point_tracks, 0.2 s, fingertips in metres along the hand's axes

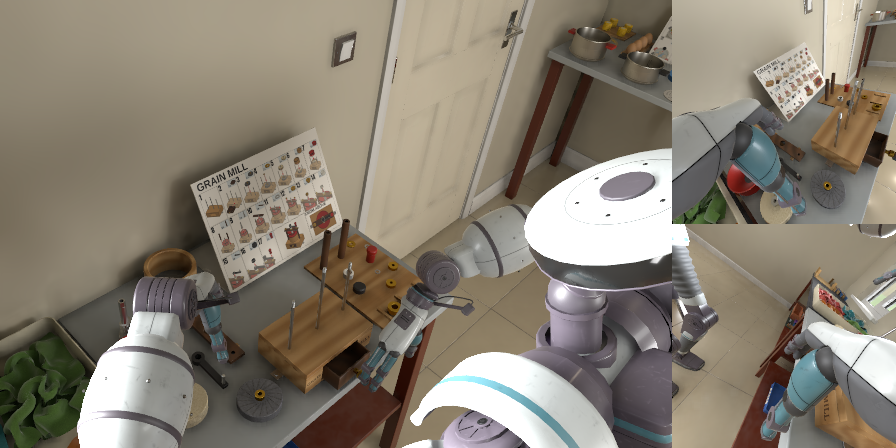R 127 330 1489, -16 77 62, -68 37 -63, 119, tips 22 -14 152, 30 129 153, 6 130 154. L -227 194 1246, 20 69 70, 23 66 -72, 119, tips 21 14 152, 30 -130 154, 6 -130 154. Base. Camera 1992, 11 -75 -65
0: (401.7, 331.6, 1.414)
1: (408.3, 351.1, 1.533)
2: (370.5, 381.9, 1.445)
3 thumb: (0.022, -0.014, 0.152)
4 index: (0.030, 0.129, 0.153)
5 middle: (0.006, 0.130, 0.154)
10: (195.6, 284.8, 1.163)
11: (220.7, 352.5, 1.196)
12: (213.9, 297.0, 1.296)
13 thumb: (0.021, 0.014, 0.152)
14 index: (0.030, -0.130, 0.154)
15 middle: (0.006, -0.130, 0.154)
base: (0.000, 0.000, 0.000)

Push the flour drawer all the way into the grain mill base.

0: (393.2, 325.2, 1.426)
1: (400.6, 345.0, 1.544)
2: (362.6, 375.2, 1.457)
3 thumb: (0.022, -0.015, 0.151)
5 middle: (0.005, 0.130, 0.154)
10: (195.2, 284.9, 1.163)
11: (220.4, 352.6, 1.196)
12: (213.7, 297.1, 1.296)
